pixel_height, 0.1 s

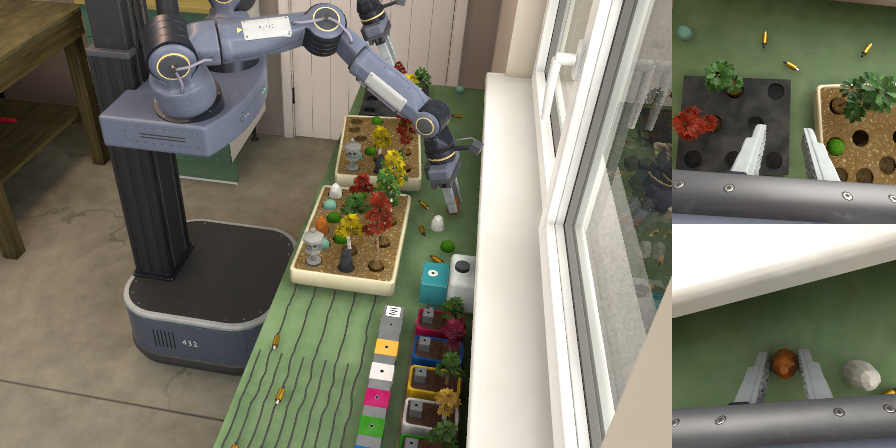R 286 892 1274, 32 94 -12, -36 0 -93, 31. L 158 732 1746, 41 91 -9, -21 0 -98, 37. Base. Camera 917, 0 60 80, 100 -1 0

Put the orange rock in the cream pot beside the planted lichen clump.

R453202025500500500497 L390059185500500500500 B500500500
